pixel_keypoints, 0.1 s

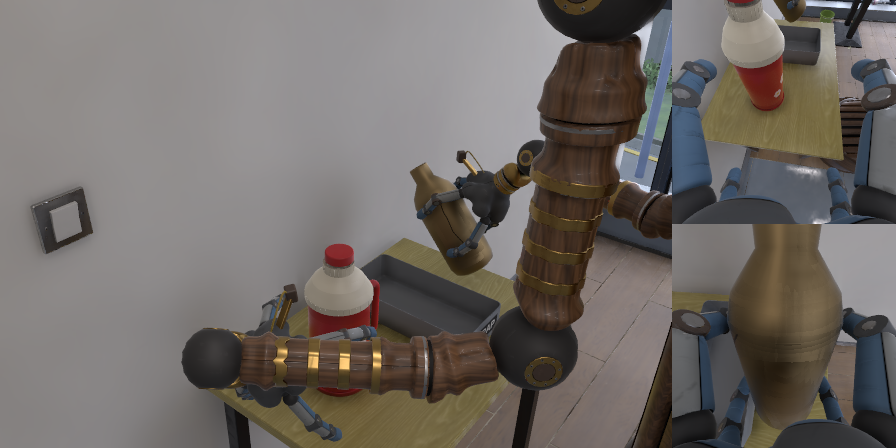R 279 -1 1599, -54 49 68, 84 28 46, 145, tips 0 -85 179, 79 6 179, 6 80 180, -81 -5 180. L -45 238 1107, 41 22 89, 84 -48 -27, 195, tips 0 121 172, 120 0 172, 0 -120 172, -121 0 172. Base. Camera 981, -1 -87 -50

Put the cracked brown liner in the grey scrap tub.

R638452492584489498636510484t501532498i452468488m481456492r550523490 L438704500t500500500i501500500m500500500r500500500 B500500500
